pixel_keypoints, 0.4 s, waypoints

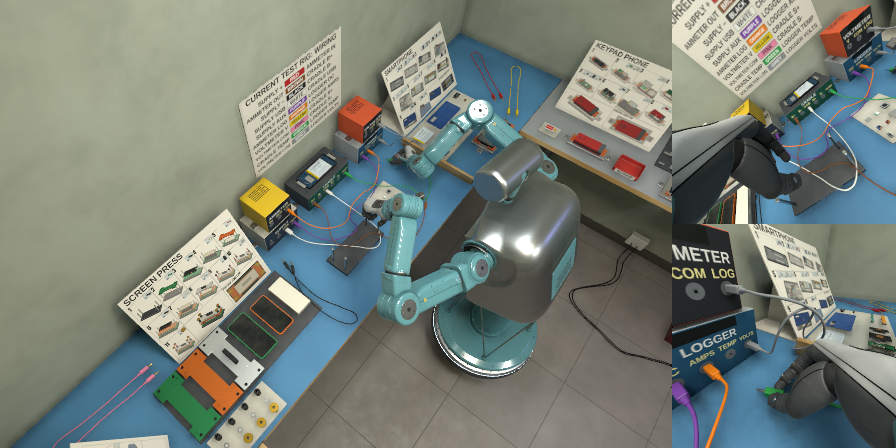R 237 -264 1888, -58 18 79, 42 -77 48, 1, tips 16 34 124, 17 55 125, 6 44 73. L 126 -12 1482, 2 51 86, 81 49 -31, 11, tips 15 -28 124, 15 -65 126, 6 -43 74. Base. Camera 1474, -1 -53 -85

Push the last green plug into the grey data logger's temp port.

R577389500555404502557401499t501520493i502483493m500500495 L540462500t500500500i500500500m500500500 B500500500
